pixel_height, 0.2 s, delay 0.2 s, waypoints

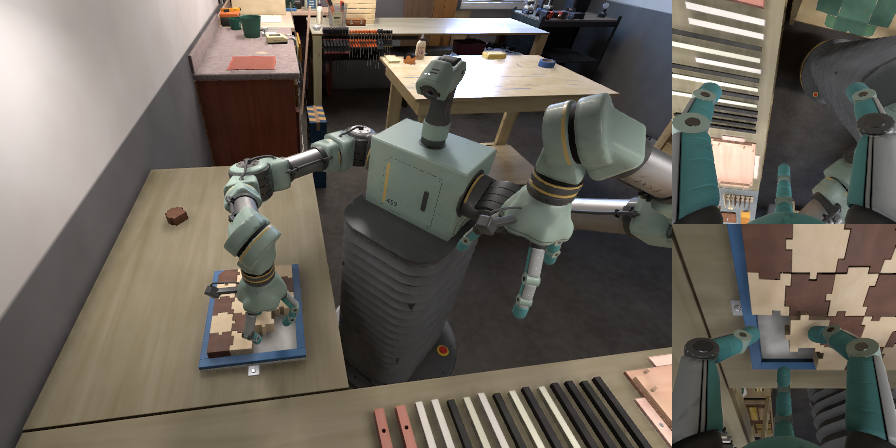R -129 636 428, 0 100 0, 37 0 93, 62, tips 0 -39 147, 34 20 146, -34 19 147. L 294 413 386, 0 100 0, -75 0 66, 142, tips 0 82 147, 71 -41 147, -71 -41 147. Base. Camera 703, 2 64 76, 100 -3 0

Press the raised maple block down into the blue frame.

R267327041500500500501t500500500i500500500m500500500 L509268290500500500500 B500500500
